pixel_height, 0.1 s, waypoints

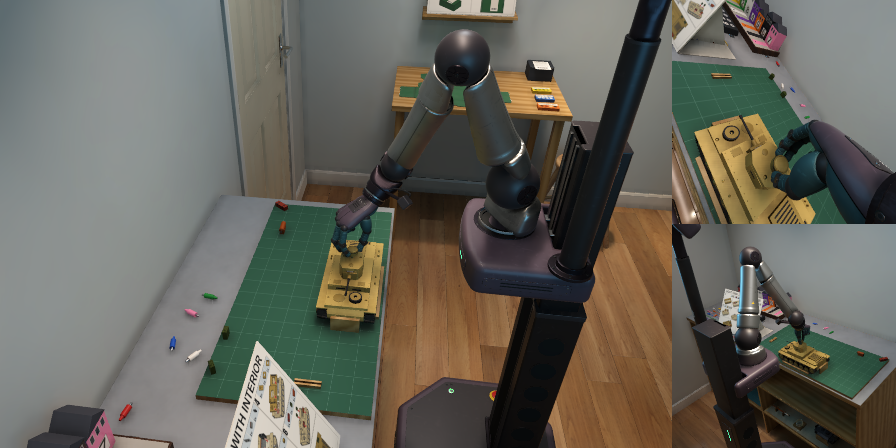R 44 852 1094, -1 100 0, -93 -1 -38, 21, tips 15 29 124, 24 64 125, 6 65 125, -10 42 56, -22 42 51. Base. Camera 1010, 0 58 82, 100 0 0

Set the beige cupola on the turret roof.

R352248157500500500486t501514496i499492498m499493497r499499501l501499500 B499500500
